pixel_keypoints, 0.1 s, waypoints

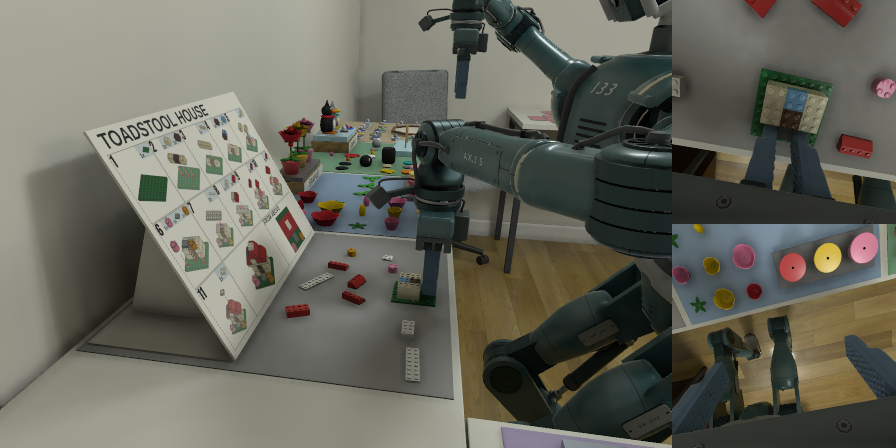R 265 -286 1088, -1 94 35, 20 -34 92, 110. L 138 87 753, -2 94 35, 21 -34 92, 15. Base. Camera 363, 1 -94 -35

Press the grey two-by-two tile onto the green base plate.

R628209500 L596476503590586493591594511 B499500500
